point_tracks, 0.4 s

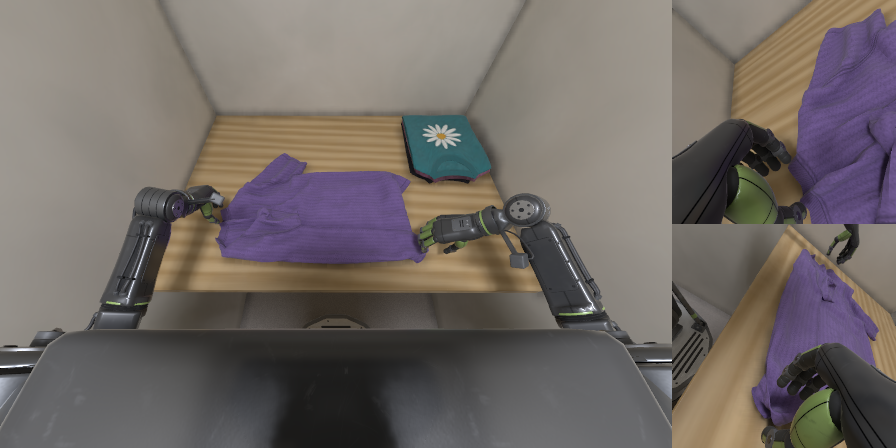R 278 69 620, 1 50 87, -99 -13 8, 44, tips 15 18 124, 21 76 125, 4 76 125, -13 77 121, -28 78 109. L -363 -36 685, 0 49 87, 15 86 -49, 43, tips 15 -17 124, 21 -76 125, 4 -76 125, -13 -76 122, -28 -79 109. Base. Head 0 60. Camera 647, 0 -50 -87
0: (455.2, 227.1, 0.516)
1: (447.1, 249.6, 0.618)
2: (423.6, 246.4, 0.623)
3: (0.015, 0.018, 0.124)
4: (0.021, 0.076, 0.125)
5: (0.004, 0.076, 0.125)
6: (-0.013, 0.077, 0.121)
7: (-0.028, 0.078, 0.109)
10: (194.8, 186.4, 0.580)
11: (215.0, 220.1, 0.669)
12: (217.2, 202.8, 0.700)
13: (0.015, -0.017, 0.124)
14: (0.021, -0.076, 0.125)
15: (0.004, -0.076, 0.125)
16: (-0.013, -0.076, 0.122)
17: (-0.028, -0.079, 0.109)
base: (0.000, 0.000, 0.000)
head: (-0.001, 1.046)

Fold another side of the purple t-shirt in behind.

0: (456.6, 205.4, 0.504)
1: (448.0, 234.0, 0.603)
2: (424.4, 227.2, 0.614)
4: (0.021, 0.075, 0.125)
10: (200.9, 166.5, 0.564)
11: (220.1, 203.9, 0.653)
12: (223.4, 186.8, 0.684)
13: (0.015, -0.018, 0.124)
16: (-0.013, -0.077, 0.122)
17: (-0.028, -0.078, 0.109)
head: (-0.003, 1.045)
